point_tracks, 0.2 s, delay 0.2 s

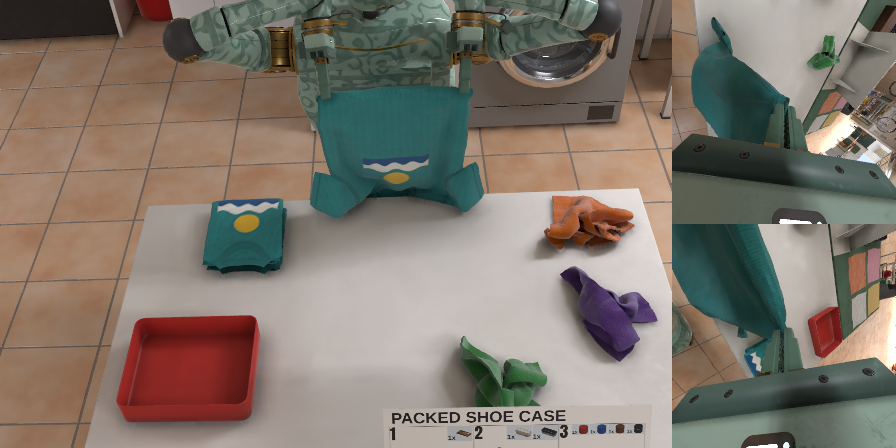R -21 -279 1848, 13 99 11, -15 13 -98, 3. L 270 -288 1827, -5 99 13, 0 13 -99, 3. Base. Camera 1455, -8 -71 -71
0: (317.8, 35.6, 1.835)
1: (325.9, 92.4, 1.860)
2: (324.1, 92.2, 1.837)
10: (467.1, 28.6, 1.812)
11: (463.7, 86.4, 1.816)
12: (462.1, 86.7, 1.839)
base: (0.000, 0.000, 0.000)

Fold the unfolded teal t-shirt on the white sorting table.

0: (319.4, 58.4, 1.825)
1: (326.4, 115.0, 1.856)
2: (325.1, 115.6, 1.836)
10: (467.2, 52.1, 1.802)
11: (464.2, 110.4, 1.816)
12: (463.1, 109.7, 1.835)
